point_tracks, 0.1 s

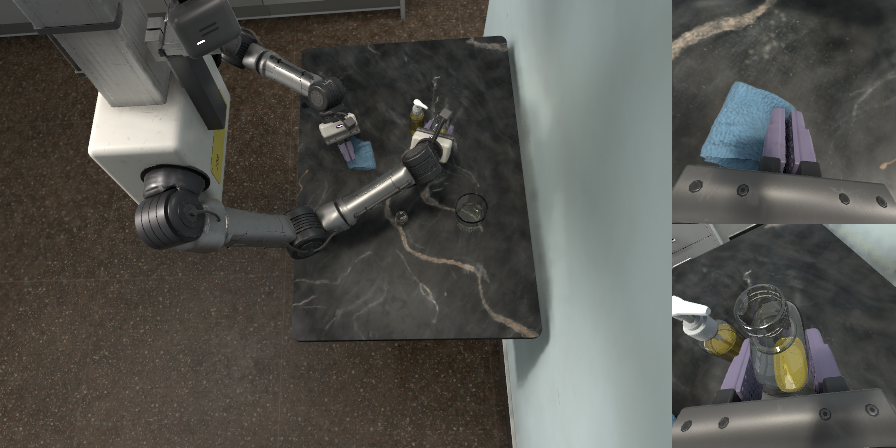R 266 -238 1562, 37 -56 74, 93 30 -24, 43. L 35 -185 1637, 35 89 29, -93 37 -5, 4. Base. Camera 1464, -11 -38 -92
0: (426.3, 152.7, 1.474)
1: (426.6, 127.2, 1.570)
2: (450.2, 133.5, 1.555)
10: (332.6, 112.3, 1.603)
11: (344.0, 156.0, 1.637)
12: (352.2, 152.8, 1.638)
base: (0.000, 0.000, 0.000)

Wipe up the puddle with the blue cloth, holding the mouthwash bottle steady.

0: (425.9, 152.3, 1.474)
1: (426.9, 127.0, 1.570)
2: (449.2, 133.0, 1.556)
10: (323.3, 102.1, 1.620)
11: (335.4, 145.2, 1.655)
12: (342.1, 142.5, 1.656)
